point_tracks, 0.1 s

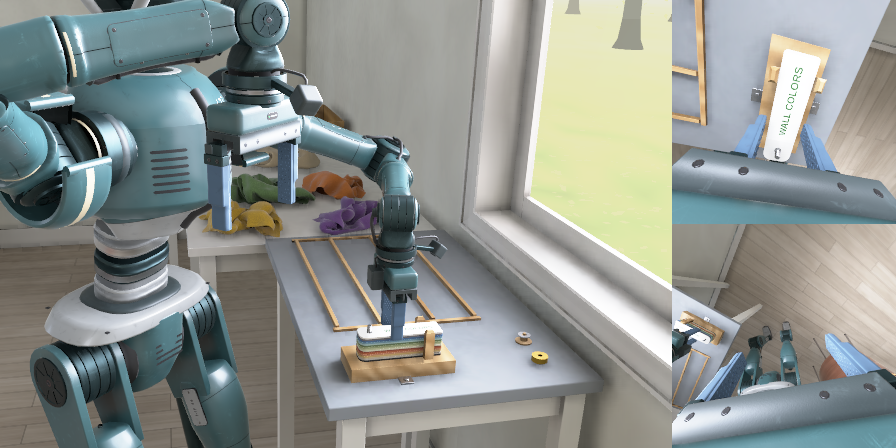R -92 -22 836, -2 94 33, -53 27 -81, 110. L 98 179 1277, -2 94 33, 22 32 -92, 49. Base. Camera 668, 3 -94 -33
0: (253.7, 100.0, 0.796)
1: (287.7, 191.0, 0.888)
2: (217.9, 218.9, 0.783)
10: (394.3, 261.4, 1.238)
11: (396.6, 333.6, 1.246)
12: (385.4, 316.0, 1.309)
base: (0.000, 0.000, 0.000)

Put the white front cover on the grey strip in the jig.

10: (394.3, 261.4, 1.238)
11: (396.9, 334.1, 1.244)
12: (385.1, 315.5, 1.310)
